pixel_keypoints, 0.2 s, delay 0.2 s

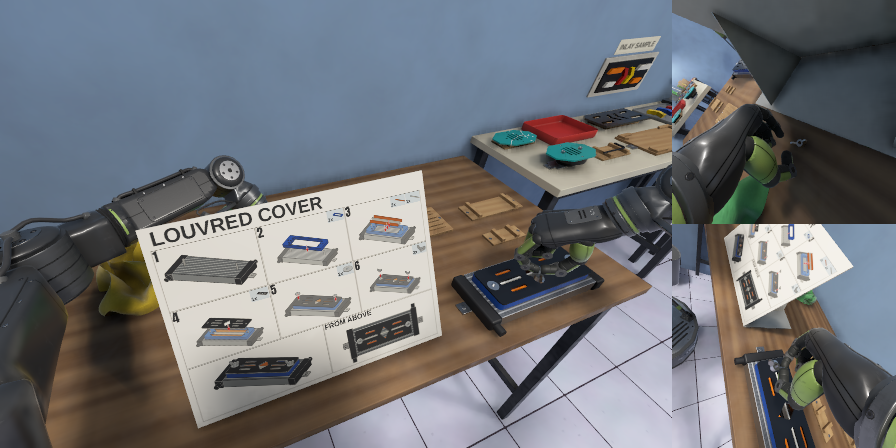R 338 81 536, -6 75 66, -94 -27 22, 0, tips 18 38 106, 20 51 108, 6 45 63, -10 42 56, -22 42 51. L -100 83 674, 8 79 61, -97 -9 24, 12, tips 17 -27 107, 18 -66 108, 6 -43 74, -10 -40 66, -21 -39 59. Base. Camera 528, 0 -76 -64

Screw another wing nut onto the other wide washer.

R735490501702572501689567501t502517489i503483487m500500500r500500500l500500500 L447512536449572533466575531t500500500i500501500m500500500r500500500l501501499 B500500500
